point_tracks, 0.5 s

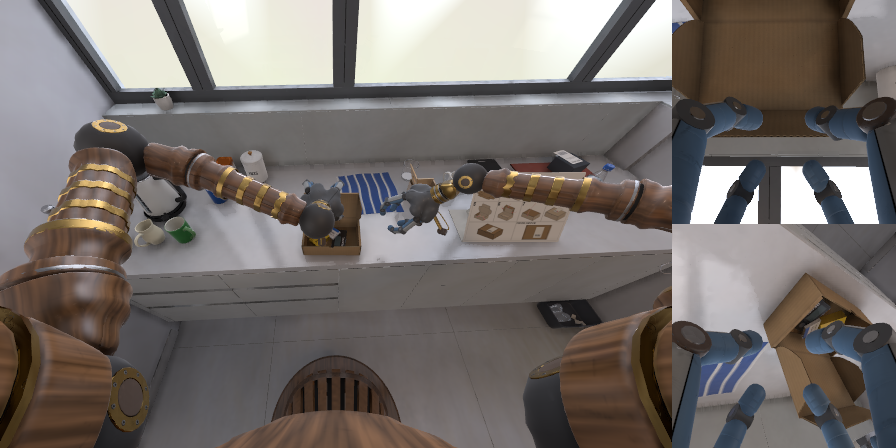R 209 -24 821, -54 35 77, -82 -45 -37, 64, tips 0 -42 179, 42 0 179, 0 42 179, -42 0 178. L -40 -93 785, 1 -31 95, -71 66 22, 64, tips 0 42 179, 42 0 179, 0 -42 179, -42 0 178. Base. Head 0 52. Camera 828, 0 -62 -79
0: (419.1, 202.9, 0.729)
1: (400.2, 221.6, 0.837)
2: (383.6, 211.1, 0.805)
3: (0.000, -0.042, 0.179)
4: (0.042, 0.000, 0.179)
5: (0.000, 0.042, 0.179)
6: (-0.042, 0.000, 0.178)
10: (321.1, 204.2, 0.671)
11: (315.3, 204.6, 0.794)
12: (332.1, 188.1, 0.775)
13: (0.000, 0.042, 0.179)
14: (0.042, 0.000, 0.179)
15: (0.000, -0.042, 0.179)
16: (-0.042, 0.000, 0.178)
base: (0.000, 0.000, 0.000)
head: (-0.001, 0.900)

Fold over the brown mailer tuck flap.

0: (418.5, 202.4, 0.730)
1: (400.0, 221.5, 0.838)
2: (382.7, 210.7, 0.805)
3: (0.000, -0.045, 0.179)
4: (0.045, 0.000, 0.179)
5: (0.000, 0.045, 0.179)
6: (-0.045, 0.000, 0.178)
10: (321.0, 203.3, 0.670)
11: (315.1, 204.6, 0.794)
12: (332.1, 187.9, 0.776)
